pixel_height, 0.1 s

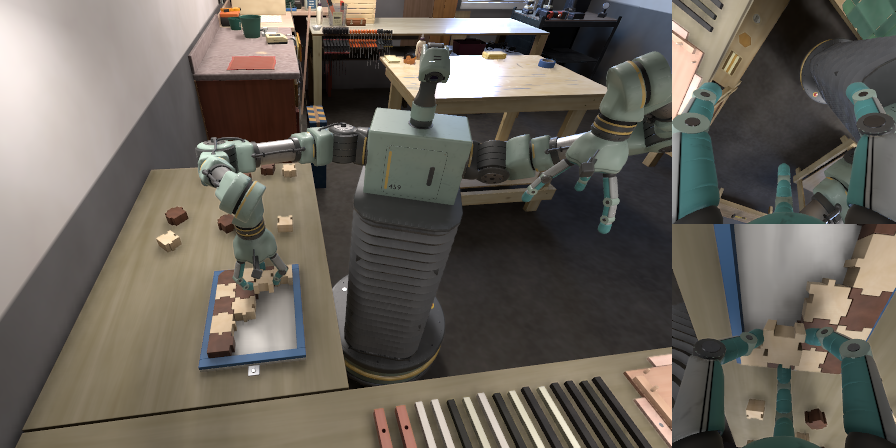R -157 628 547, 4 100 4, -96 3 29, 48, tips 0 -32 147, 28 16 147, -27 16 146. L 491 413 575, 0 100 0, -98 0 21, 142, tips 0 82 147, 71 -41 147, -71 -41 147. Base. Camera 703, 2 64 76, 100 -3 0

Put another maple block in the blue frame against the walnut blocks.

R262276073500499500485t500512496i485489494m513492495 L569200291 B500500500
